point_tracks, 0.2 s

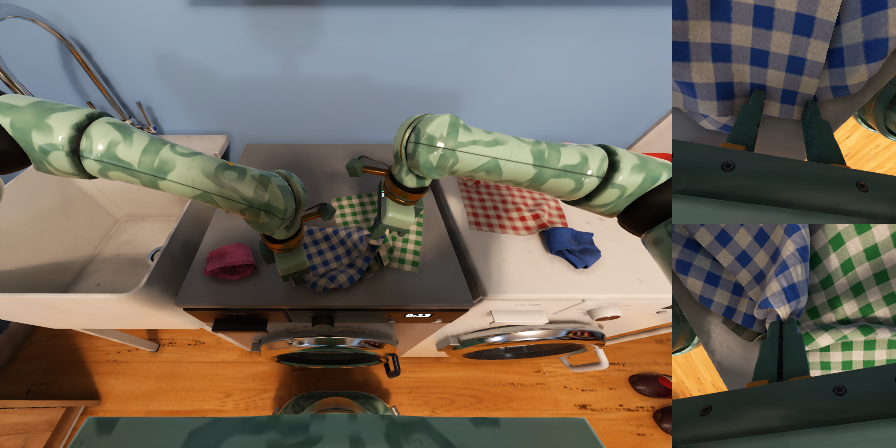R 82 18 464, -20 59 78, 13 -78 62, 2. L -85 97 470, 1 62 78, 35 73 -58, 36. Base. Head 0 52. Camera 1296, 0 -62 -78
0: (399.3, 191.1, 0.370)
1: (374.4, 235.8, 0.457)
2: (374.7, 227.4, 0.471)
10: (284.0, 236.3, 0.376)
11: (298.1, 280.8, 0.454)
12: (291.5, 258.0, 0.486)
base: (0.000, 0.000, 0.000)
head: (0.001, 0.902)

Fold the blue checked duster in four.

0: (399.3, 191.1, 0.370)
1: (374.5, 235.6, 0.458)
2: (374.7, 227.6, 0.471)
10: (284.7, 238.7, 0.381)
11: (298.5, 282.4, 0.459)
12: (291.9, 259.7, 0.491)
head: (0.004, 0.902)
